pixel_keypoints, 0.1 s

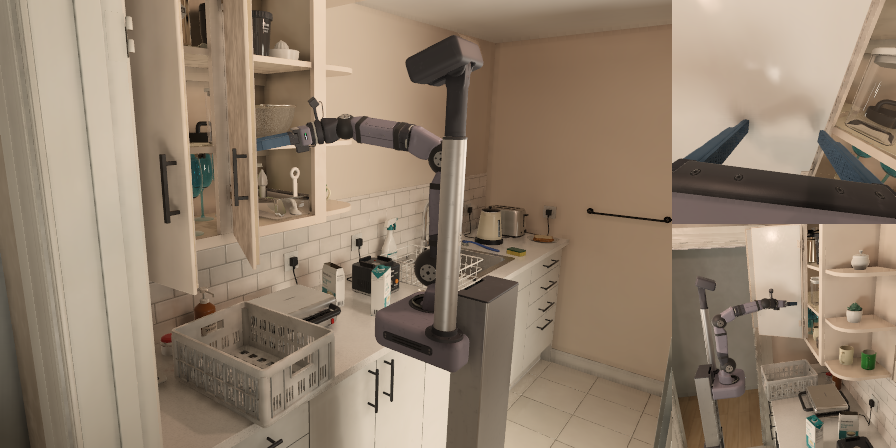R -237 -219 1323, -97 21 -9, -14 -24 96, 127. Camera 782, 0 -98 -21

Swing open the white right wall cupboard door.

R453367489408381488413374496
